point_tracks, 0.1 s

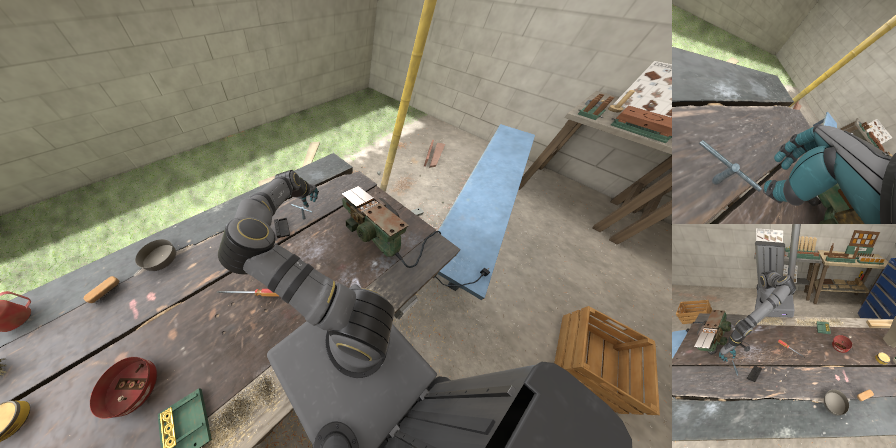R -104 -88 896, 1 63 78, 51 -67 53, 24, tips 13 21 105, 20 58 105, 5 58 105. Base. Head -38 52. Camera 1560, 0 -62 -78
0: (305.7, 177.6, 0.803)
1: (305.8, 204.6, 0.884)
2: (312.1, 197.7, 0.908)
3: (0.013, 0.021, 0.105)
4: (0.020, 0.058, 0.105)
5: (0.005, 0.058, 0.105)
base: (0.000, 0.000, 0.000)
head: (-0.669, 0.899)

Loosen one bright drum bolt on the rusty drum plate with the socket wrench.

0: (296.8, 181.0, 0.826)
1: (298.2, 206.8, 0.909)
2: (303.3, 200.4, 0.931)
3: (0.013, 0.022, 0.105)
4: (0.020, 0.059, 0.105)
5: (0.006, 0.058, 0.105)
head: (-0.667, 0.899)
